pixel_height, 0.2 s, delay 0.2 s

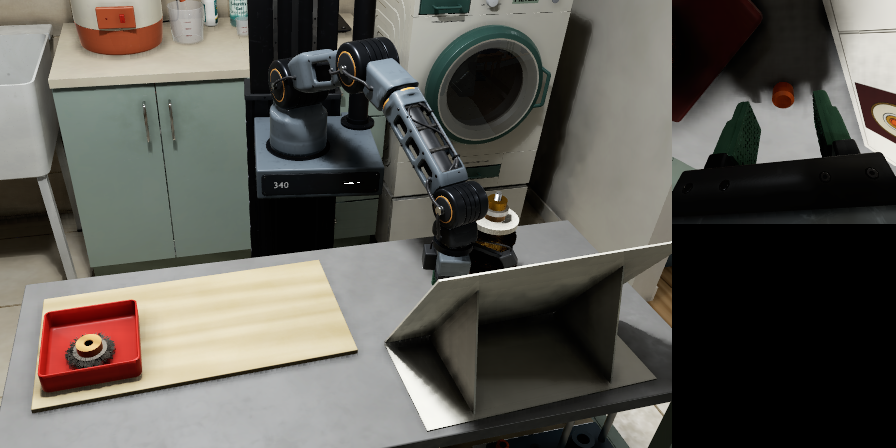R 232 768 917, 0 100 0, -2 0 -100, 52. Camera 814, 2 57 82, 100 -4 0

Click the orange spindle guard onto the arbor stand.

R442300018500500500500
